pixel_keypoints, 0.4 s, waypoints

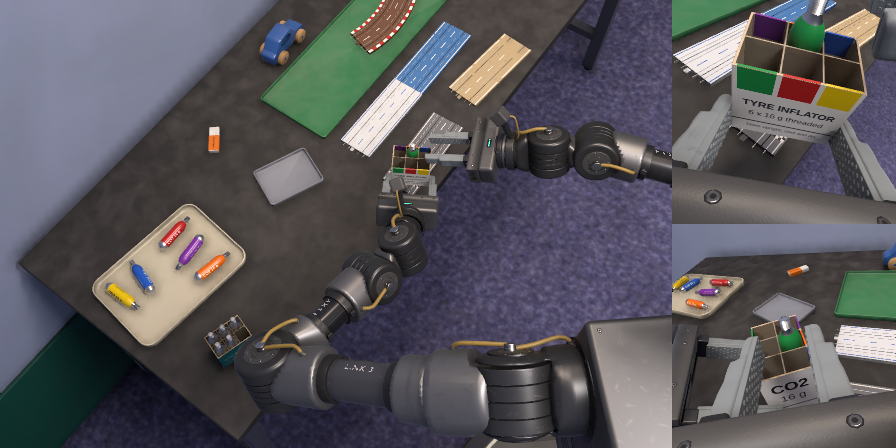R 182 -140 1410, -92 -7 39, 23 -89 39, 33. L 144 -82 1470, 13 -61 78, 99 8 -11, 73. Camera 1393, -6 -45 -89

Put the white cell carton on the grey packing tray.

R690382462622420471629362482 L543485514561428516518433512
